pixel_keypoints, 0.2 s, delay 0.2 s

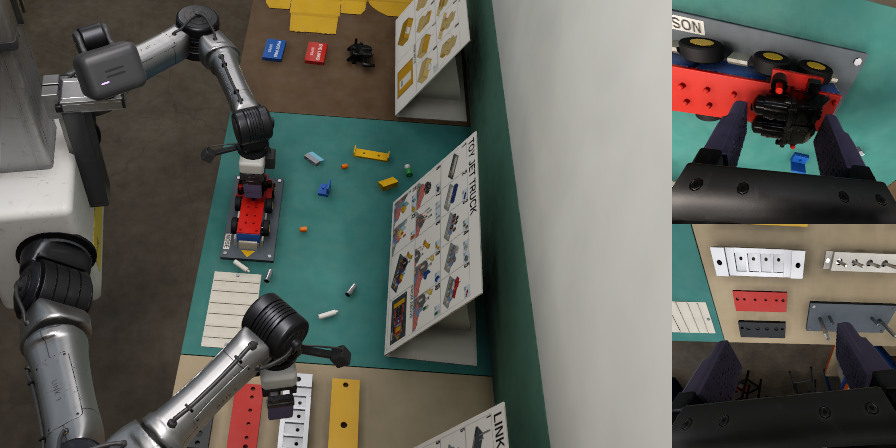R -96 256 1230, -5 63 77, 17 77 -62, 94. L -186 -100 1747, -5 63 77, 4 -77 63, 67. Base. Camera 2194, 5 -63 -78

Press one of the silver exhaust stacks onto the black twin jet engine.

R439678500 L425369465429415461430439475 B500500500
